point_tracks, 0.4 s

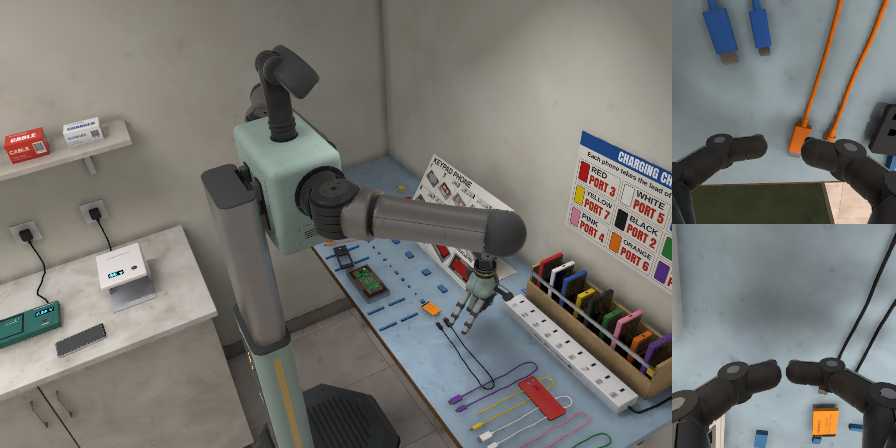R 416 247 1532, 10 80 59, -76 44 -47, 2, tips 0 -11 129, 23 103 129, 0 9 130, -23 103 129. L -16 15 1983, 10 80 59, 31 54 -78, 22, tips 0 21 129, 23 -103 129, 0 -19 131, -23 -99 133. Base. Camera 2066, -10 -80 -59
0: (483.0, 278.4, 1.461)
1: (482.7, 307.4, 1.537)
2: (477.7, 311.5, 1.527)
3: (0.000, -0.011, 0.129)
4: (0.023, 0.103, 0.129)
5: (0.000, 0.009, 0.130)
6: (-0.023, 0.103, 0.129)
10: (327.4, 200.4, 1.912)
11: (332.5, 230.2, 1.967)
12: (329.0, 224.0, 2.000)
13: (0.000, 0.021, 0.129)
14: (0.023, -0.103, 0.129)
15: (0.000, -0.019, 0.131)
16: (-0.023, -0.099, 0.133)
base: (0.000, 0.000, 0.000)

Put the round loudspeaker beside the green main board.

0: (482.9, 278.5, 1.461)
1: (482.6, 307.3, 1.538)
2: (477.5, 311.5, 1.527)
10: (317.2, 186.8, 2.002)
11: (323.9, 214.9, 2.060)
12: (317.2, 210.5, 2.087)
14: (0.023, -0.102, 0.130)
16: (-0.023, -0.103, 0.129)
